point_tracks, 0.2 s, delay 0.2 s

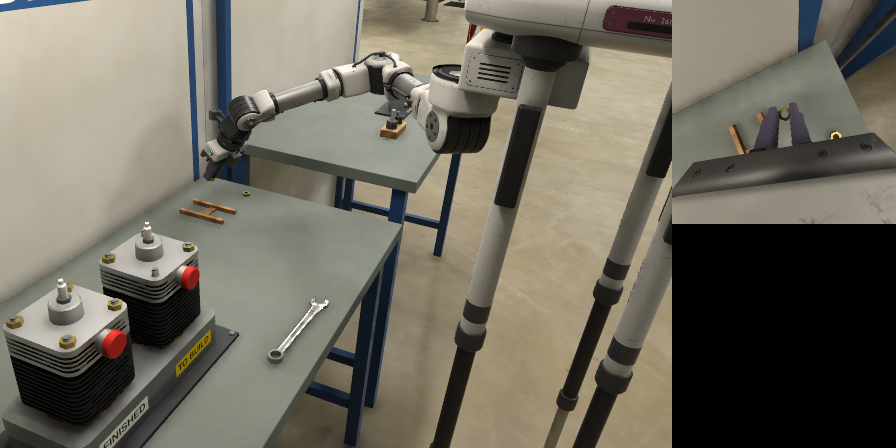R -326 -131 1489, -49 59 64, 55 -36 75, 16. Base. Camera 695, 8 -87 -48
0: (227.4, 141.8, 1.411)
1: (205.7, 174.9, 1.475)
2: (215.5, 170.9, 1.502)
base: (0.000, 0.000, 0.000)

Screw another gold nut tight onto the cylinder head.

0: (229.1, 141.1, 1.311)
1: (207.8, 176.4, 1.379)
2: (213.4, 173.8, 1.394)
